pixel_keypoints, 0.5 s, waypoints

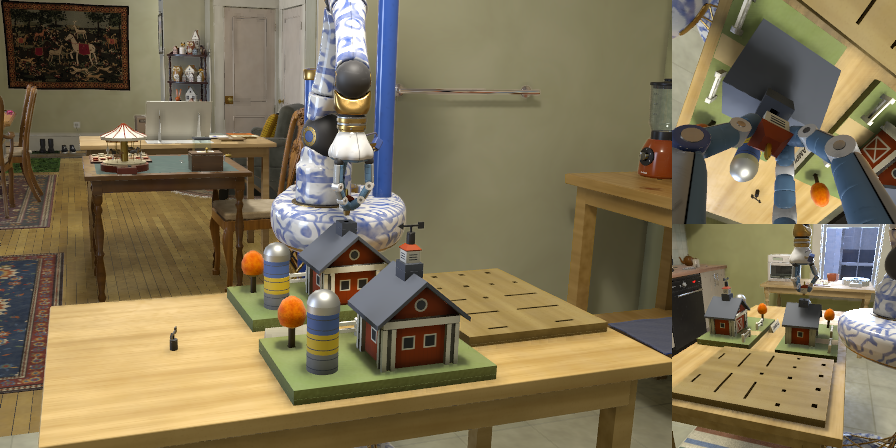R 28 -43 1534, -2 97 22, 36 22 -91, 15, tips 0 -31 146, 6 5 145, -6 5 146. Base. Camera 488, 2 -98 -21

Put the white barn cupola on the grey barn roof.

R514395503510479499514482507t500514495i490491492m508493495 B500500500
